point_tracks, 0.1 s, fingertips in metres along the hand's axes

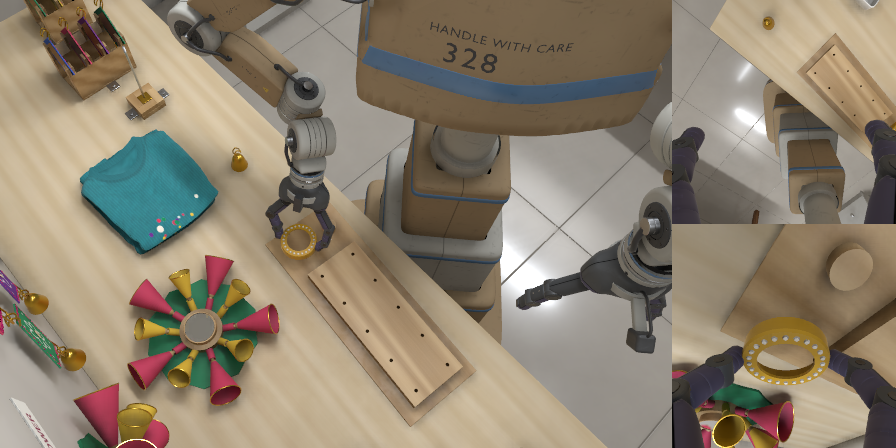R -72 28 1182, -13 72 68, 95 29 -12, 62, tips 0 -38 145, 0 40 146. L 302 100 740, -2 43 90, -100 -9 2, 126, tips 0 75 146, 0 -74 147. Base. Camera 1130, 2 -43 -90
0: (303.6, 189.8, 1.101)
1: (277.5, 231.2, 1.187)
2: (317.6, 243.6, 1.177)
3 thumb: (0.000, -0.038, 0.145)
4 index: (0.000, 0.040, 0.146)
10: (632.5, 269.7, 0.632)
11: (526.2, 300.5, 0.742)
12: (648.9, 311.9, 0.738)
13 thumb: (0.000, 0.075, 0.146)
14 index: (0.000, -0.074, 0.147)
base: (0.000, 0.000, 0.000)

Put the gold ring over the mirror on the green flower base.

0: (303.3, 189.1, 1.096)
1: (280.7, 231.8, 1.182)
2: (313.6, 242.0, 1.174)
3 thumb: (0.000, 0.004, 0.129)
4 index: (0.000, -0.019, 0.117)
10: (632.7, 269.5, 0.632)
11: (526.2, 300.3, 0.742)
12: (648.9, 311.8, 0.739)
